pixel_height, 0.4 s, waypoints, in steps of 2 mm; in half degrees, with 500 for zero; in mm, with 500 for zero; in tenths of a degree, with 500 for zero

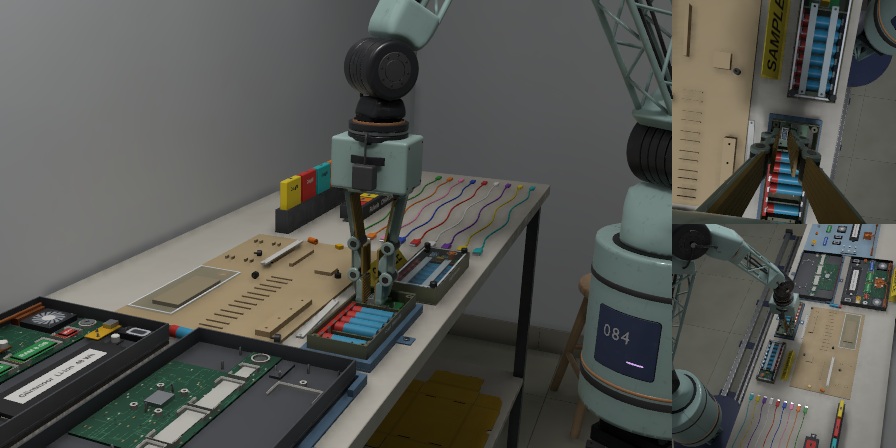R 66 436 1153, 0 100 0, 92 0 -40, 17. Base. Camera 1299, 1 28 96, 100 -2 0

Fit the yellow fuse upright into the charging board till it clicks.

R367264446504469489504 B500500500
